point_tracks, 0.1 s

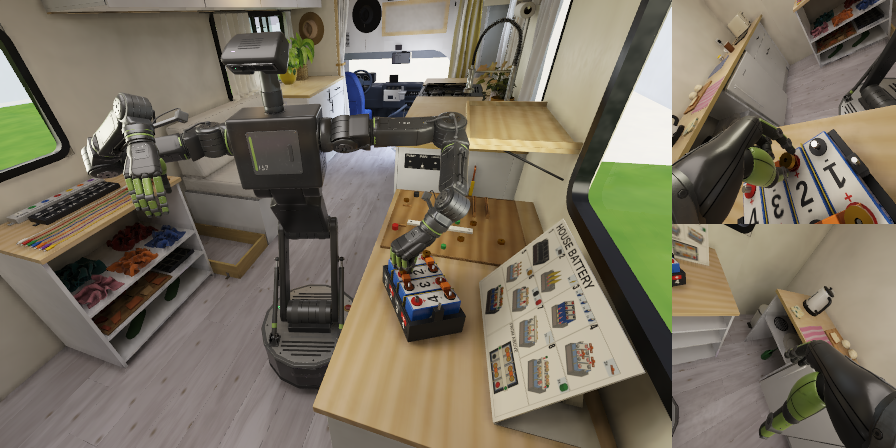R -422 -61 754, 6 83 56, 32 51 -79, 96, tips 15 -12 123, 21 106 124, 4 106 125, -13 107 122, -28 104 102. L 190 122 853, 6 83 55, 98 -14 10, 2, tips 2 -34 124, 27 -58 125, 6 -45 69, -10 -42 61, -21 -41 56. Base. Camera 726, -7 -83 -56
0: (144.7, 151.9, 0.687)
1: (167.1, 188.4, 0.800)
2: (161.4, 209.5, 0.708)
3: (0.015, -0.012, 0.123)
4: (0.021, 0.106, 0.124)
5: (0.004, 0.106, 0.125)
6: (-0.013, 0.107, 0.122)
7: (-0.028, 0.104, 0.102)
10: (405.5, 231.5, 0.787)
11: (406.5, 265.7, 0.854)
12: (398.8, 267.0, 0.852)
13: (0.002, -0.034, 0.124)
14: (0.027, -0.058, 0.125)
15: (0.006, -0.045, 0.069)
16: (-0.010, -0.042, 0.061)
17: (-0.021, -0.041, 0.056)
base: (0.000, 0.000, 0.000)

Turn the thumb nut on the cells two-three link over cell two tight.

0: (144.6, 152.0, 0.686)
1: (167.0, 188.6, 0.799)
2: (161.3, 209.7, 0.707)
10: (405.3, 231.7, 0.787)
11: (406.3, 266.0, 0.854)
12: (398.6, 267.2, 0.852)
13: (-0.003, -0.034, 0.124)
14: (0.031, -0.060, 0.125)
17: (-0.021, -0.041, 0.055)
